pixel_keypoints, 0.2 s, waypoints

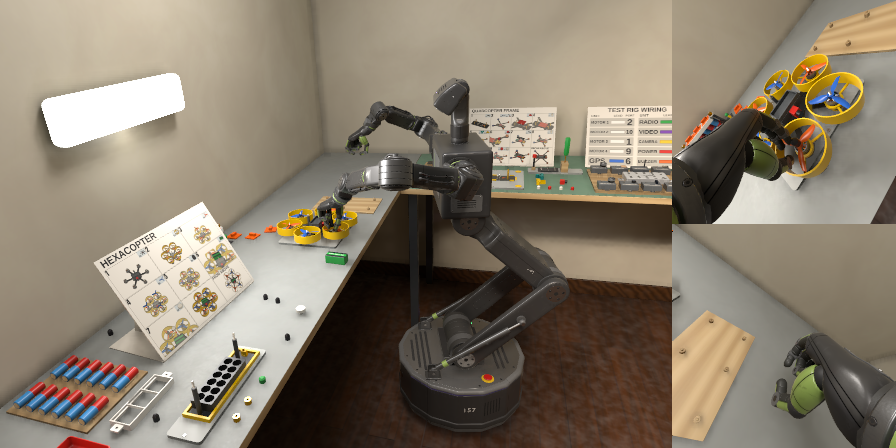R 97 -304 2161, 7 92 39, -91 -10 39, 11, tips 17 29 106, 18 65 108, 6 44 74, -10 40 66, -21 39 59. L -10 6 1772, 3 90 43, 69 29 -66, 14, tips 13 -34 124, 24 -63 126, 7 -62 125, -10 -40 66, -21 -39 60. Base. Camera 1590, -8 -92 -39

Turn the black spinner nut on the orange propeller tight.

R519357500523397501518397499t500500500i499500500m500500499r500500500l500500500 L497456503503503500494498504t501502501i500501500m500500500r500500500l499500500 B500500500
